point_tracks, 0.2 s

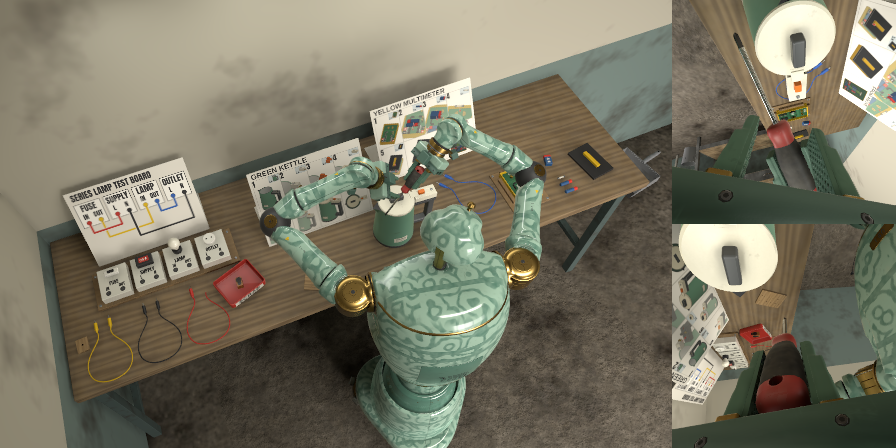R 241 -135 1825, -53 72 45, 58 69 -43, 32. L 185 -115 1816, 56 15 82, -4 -98 21, 48. Base. Camera 1862, -3 -52 -85
0: (433.7, 150.9, 1.771)
1: (405.7, 174.9, 1.836)
2: (416.1, 185.8, 1.814)
10: (374.6, 178.3, 1.718)
11: (393.0, 176.2, 1.823)
12: (394.4, 196.9, 1.809)
base: (0.000, 0.000, 0.000)

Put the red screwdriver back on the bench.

0: (434.3, 153.0, 1.772)
1: (407.9, 179.0, 1.829)
2: (411.6, 183.3, 1.820)
10: (372.8, 179.2, 1.706)
11: (389.3, 177.2, 1.814)
12: (397.3, 195.5, 1.789)
